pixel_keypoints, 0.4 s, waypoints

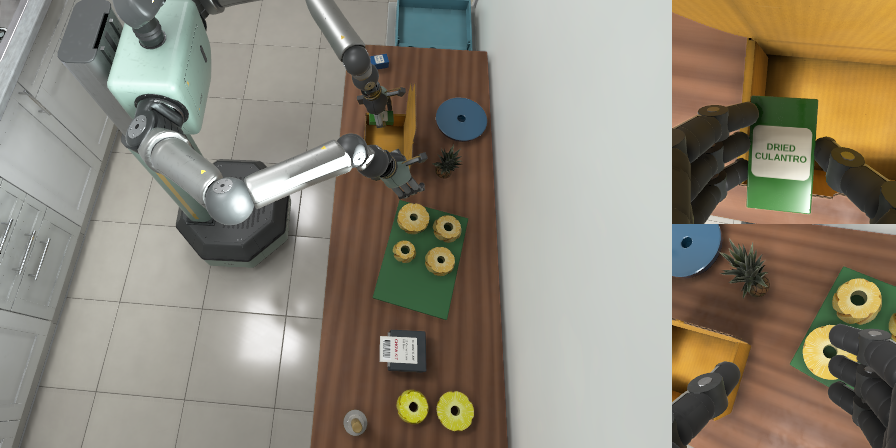R 204 -136 1202, 51 4 86, 28 94 -21, 62, tips 0 -40 145, 23 39 146, 0 39 146, -23 39 146. L 157 -362 1439, 31 25 92, -2 97 -25, 42, tips 0 29 144, 23 -26 146, 0 -31 147, -23 -30 146. Base. Camera 1333, -1 -36 -93

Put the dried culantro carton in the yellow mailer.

R554416500566405501576448499t500500500i500500500m500500500r500501500 L541351512549385512549366509t500492498i500502500m500506499r500505499 B500499500
